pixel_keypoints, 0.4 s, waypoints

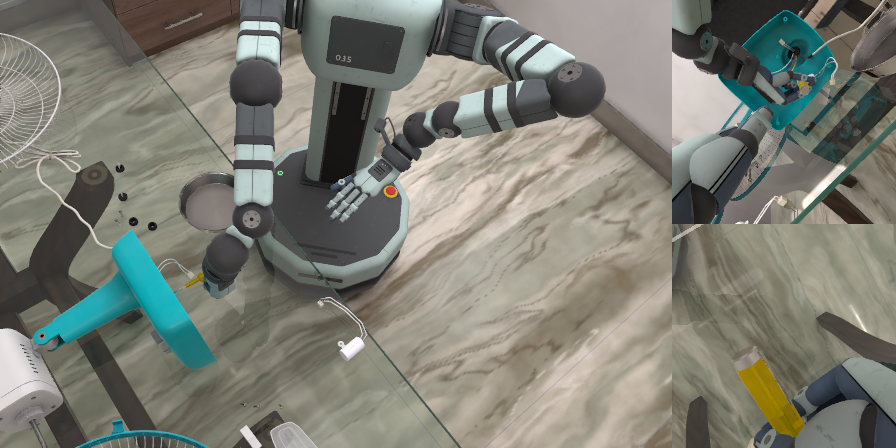R -252 88 1172, -63 -20 75, 30 83 47, 0, tips 15 35 103, 15 42 104, 5 39 51, -9 36 47. L 39 -42 1232, -31 64 70, 66 -38 65, 24, tips 47 -87 62, 23 -122 80, 4 -126 89, -15 -121 82. Camera 1133, 11 -50 -86

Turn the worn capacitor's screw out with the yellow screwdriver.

R406605513369559496372569499t501529483i505474483m500499501r500500500 L538406500523463498512473502t500500501i500500500m500497496r500500500
